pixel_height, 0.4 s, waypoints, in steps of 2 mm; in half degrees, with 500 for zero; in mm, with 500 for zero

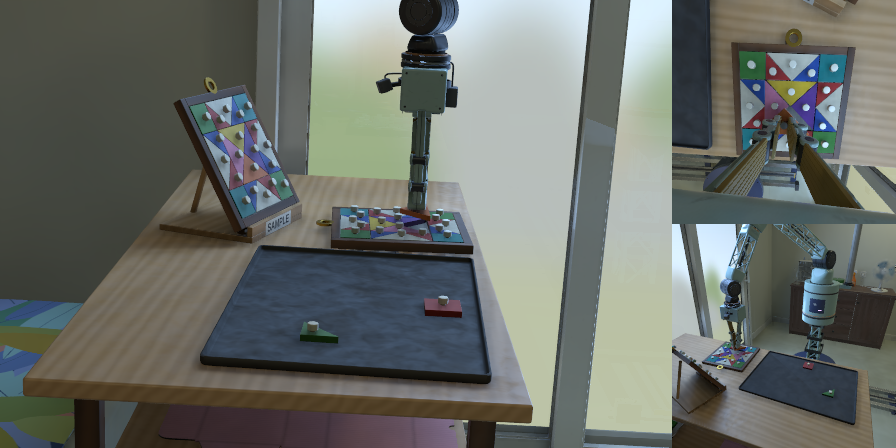R 170 456 2024, 0 100 -1, 11 1 99, 13. Camera 1293, 1 25 97, 100 -4 0

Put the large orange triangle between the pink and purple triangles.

R417197415501501500496
